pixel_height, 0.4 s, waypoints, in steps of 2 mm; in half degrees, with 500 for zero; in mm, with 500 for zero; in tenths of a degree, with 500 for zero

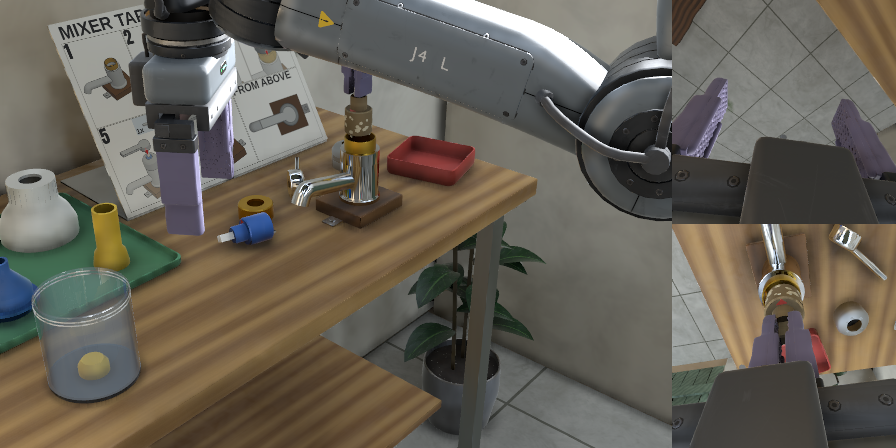R 31 406 1154, -1 100 0, -75 -1 66, 9. L -113 319 644, 0 100 0, 12 0 99, 94. Base. Camera 1453, 0 48 88, 100 0 0

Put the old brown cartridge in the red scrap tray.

R358079527499501499492 L201189567 B500500500
